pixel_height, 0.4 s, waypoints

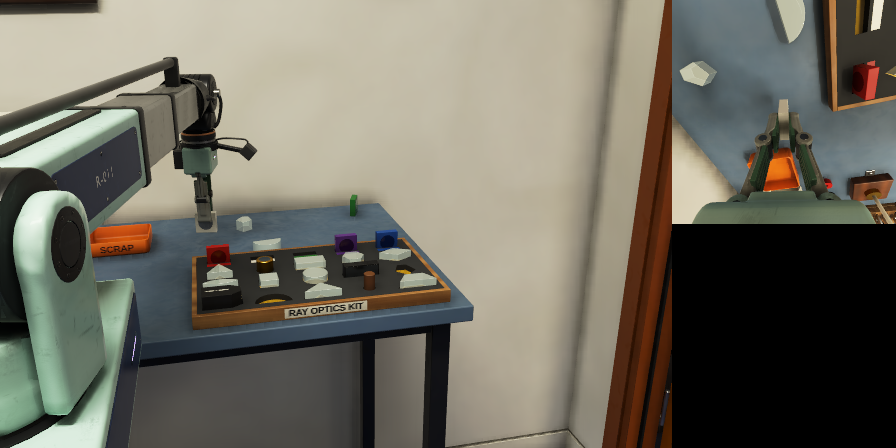R -258 383 1185, 0 100 1, 1 1 -100, 11. Base. Camera 462, -1 33 94, 100 2 0

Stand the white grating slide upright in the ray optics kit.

R243220085500484500489 B500500500
